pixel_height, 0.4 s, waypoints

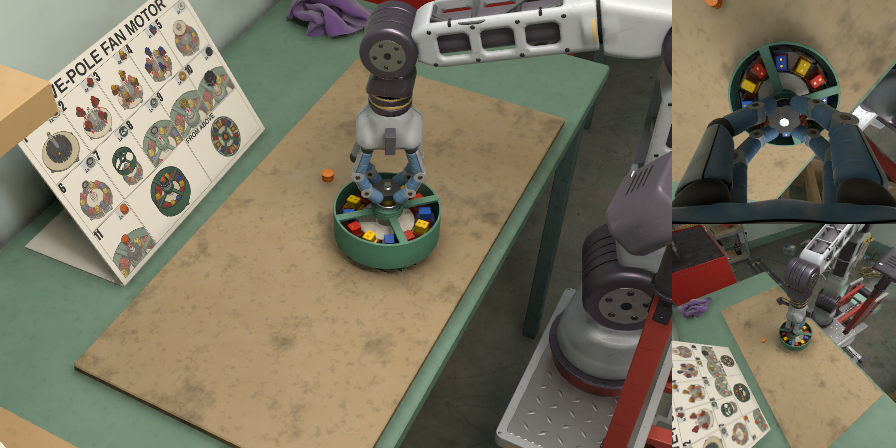R 64 885 994, 0 100 0, 100 0 -2, 14, tips 19 -15 146, 18 15 146, -18 15 146, -18 -14 146. Base. Camera 1005, -1 70 72, 100 1 0

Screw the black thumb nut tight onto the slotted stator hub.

R387185122500494500504t500498500i500502500m500502500r500498500 B500500500
